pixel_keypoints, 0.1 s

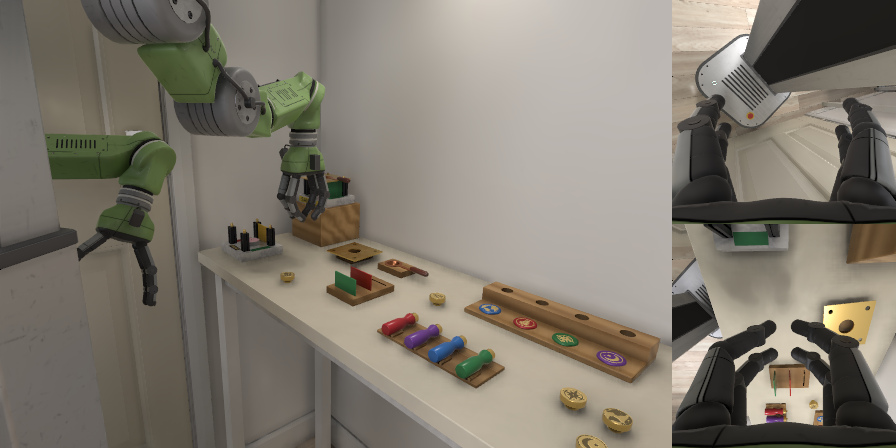R -72 -24 982, -2 96 27, 79 -15 60, 16, tips 18 -16 147, 18 16 147, -18 16 146, -18 -16 146. L -398 113 765, -19 95 -24, -81 -30 -51, 126, tips 18 74 147, 18 -74 147, -18 -74 147, -18 74 147. Base. Camera 370, 1 -96 -27

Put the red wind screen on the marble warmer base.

R483407455475493453490489459i500500500m500500500r500500500 L292498500224581500314609500
